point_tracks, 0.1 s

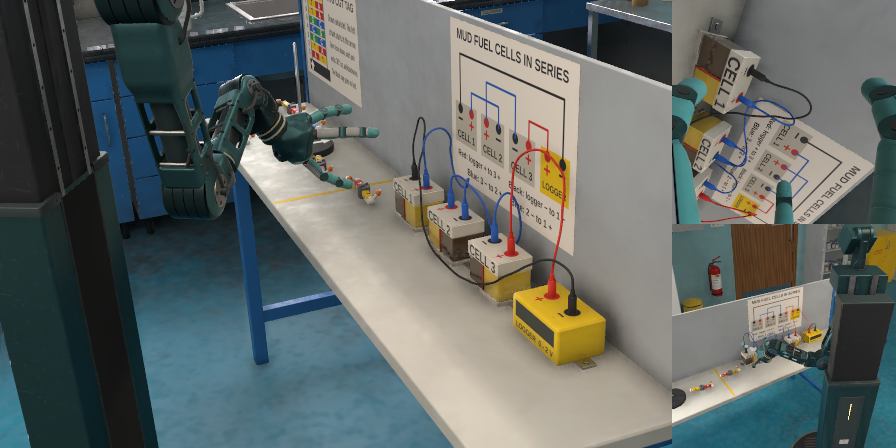R 34 -156 1771, 93 3 36, 17 -92 -36, 148, tips 0 -84 152, 73 42 153, -73 42 152. Base. Camera 743, -7 -91 -40
0: (293.0, 136.9, 1.728)
1: (345.1, 182.4, 1.801)
2: (360.8, 98.5, 1.742)
3: (0.000, -0.084, 0.152)
4: (0.073, 0.042, 0.153)
5: (-0.073, 0.042, 0.152)
base: (0.000, 0.000, 0.000)

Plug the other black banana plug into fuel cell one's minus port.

done
